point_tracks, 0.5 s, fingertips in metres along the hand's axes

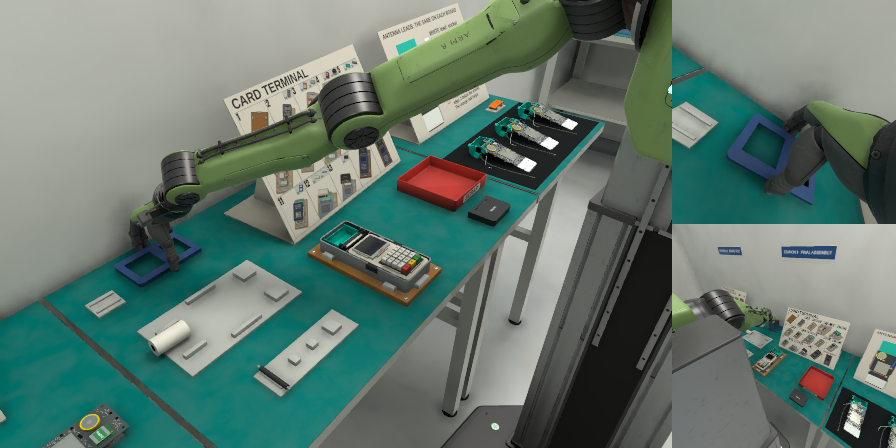R -331 58 983, -1 82 57, -78 -36 51, 79, tips 15 0 125, 24 94 126, 6 94 125, -10 42 56. Base. Camera 1443, 0 -82 -57
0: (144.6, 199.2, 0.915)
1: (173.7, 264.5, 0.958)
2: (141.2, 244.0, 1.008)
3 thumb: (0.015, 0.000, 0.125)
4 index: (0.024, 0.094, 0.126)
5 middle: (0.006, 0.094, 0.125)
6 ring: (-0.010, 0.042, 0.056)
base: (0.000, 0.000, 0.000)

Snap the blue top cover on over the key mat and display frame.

0: (140.7, 185.7, 0.899)
1: (168.1, 251.2, 0.946)
2: (140.1, 233.9, 0.988)
3 thumb: (0.017, 0.018, 0.125)
4 index: (0.023, 0.083, 0.127)
5 middle: (0.006, 0.085, 0.125)
